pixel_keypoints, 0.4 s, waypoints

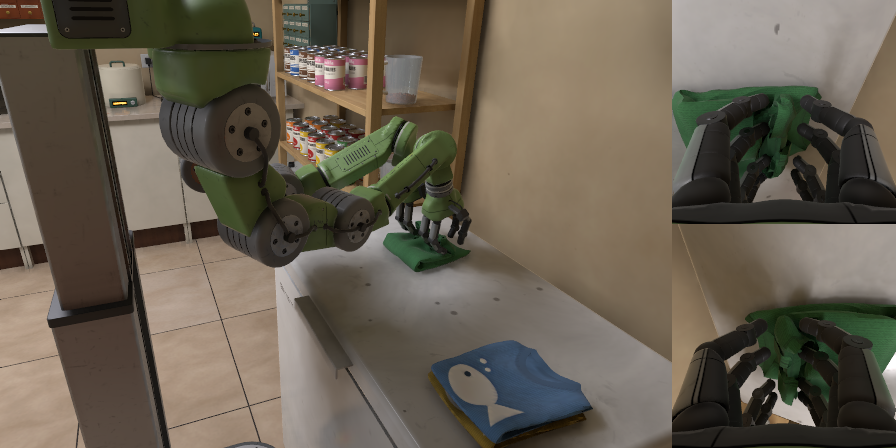R 269 41 1151, 24 78 58, -87 44 -24, 33, tips 18 -25 147, 18 24 146, -18 24 147, -18 -24 147. L 225 4 1232, 30 83 47, 85 -46 27, 33, tips 18 25 147, 18 -24 147, -18 -24 147, -18 24 147. Base. Camera 560, 1 -91 -42

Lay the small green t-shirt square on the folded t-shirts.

R605463501623511502603529503t500496500i500504500m500504500r500496500 L576440500598489502580507502t500504500i500496500m500497500r500504500 B500500500
